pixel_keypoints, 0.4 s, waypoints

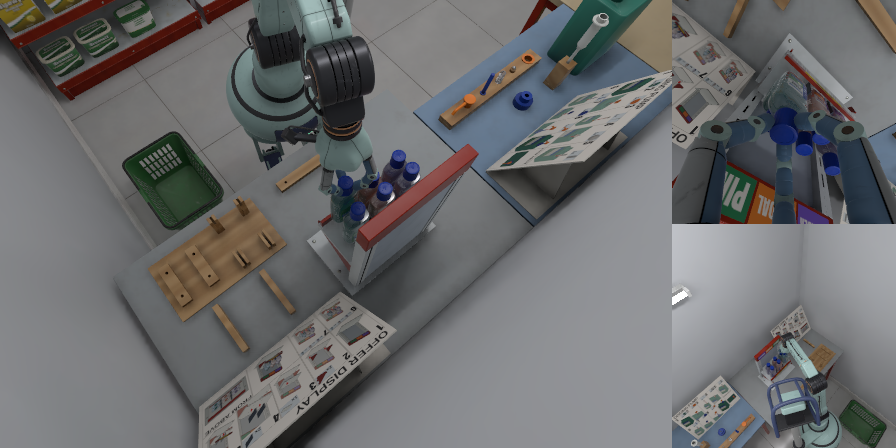R 17 -77 715, 5 48 88, 65 -68 34, 24, tips 0 -20 145, 18 10 146, -17 10 146. Base. Camera 975, 1 -35 -94

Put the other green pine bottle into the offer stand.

R507392545505458543514443535t500510495i484493492m516492492 B500500500
